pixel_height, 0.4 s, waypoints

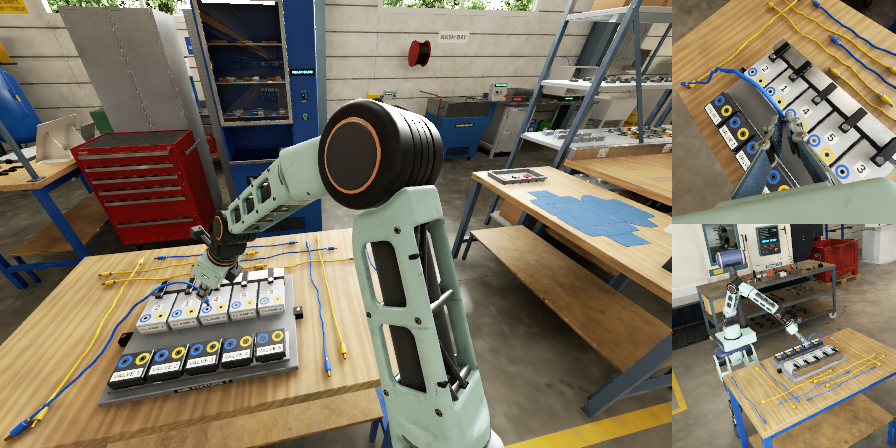R -338 513 457, -52 84 16, 29 -1 96, 9. Base. Head -12 33. Camera 670, 0 55 83, 100 0 0

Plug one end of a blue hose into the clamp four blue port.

R203292133504505513491 B500500500
